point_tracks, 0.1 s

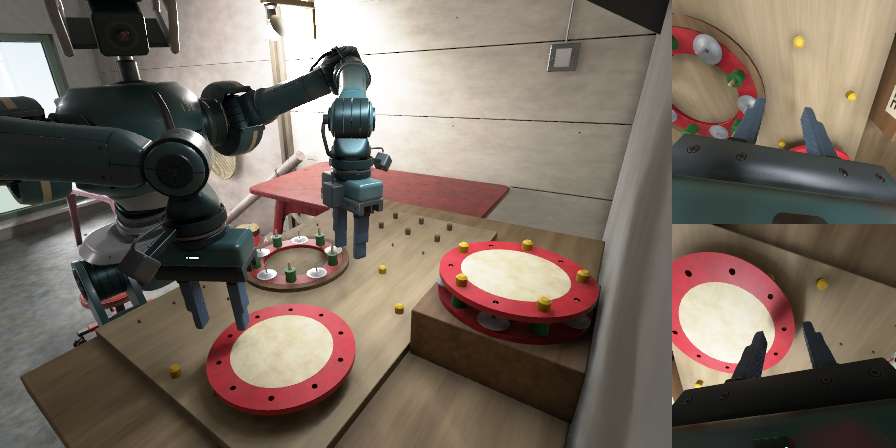R -148 122 476, 7 89 44, -99 0 15, 46. L 24 36 629, 0 94 35, 54 30 -78, 46. Base. Camera 376, -5 -92 -40
0: (198.8, 235.5, 0.422)
1: (244.6, 317.8, 0.471)
2: (196.9, 315.9, 0.481)
10: (349.8, 175.5, 0.586)
11: (360.4, 251.0, 0.603)
12: (338.3, 238.0, 0.654)
base: (0.000, 0.000, 0.000)

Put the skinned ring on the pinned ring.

0: (188.0, 252.8, 0.387)
1: (237.7, 342.5, 0.431)
2: (190.6, 333.9, 0.450)
10: (341.9, 190.8, 0.542)
11: (356.0, 271.3, 0.559)
12: (328.1, 257.5, 0.606)
